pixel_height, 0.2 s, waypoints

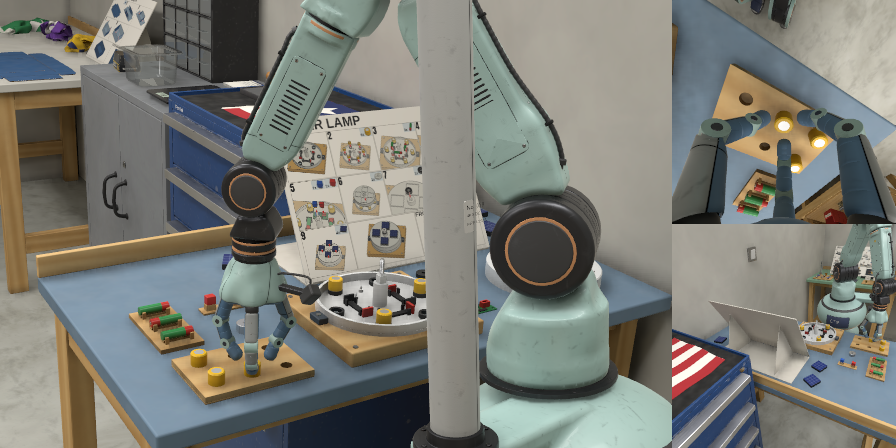R -90 614 1148, 0 100 0, -85 0 -53, 36, tips 0 -26 146, 23 13 146, -22 13 146. Base. Camera 655, 1 34 94, 100 -4 0

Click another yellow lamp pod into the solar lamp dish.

R251360032500500500499t500500500i499500500m500500500 B500500500
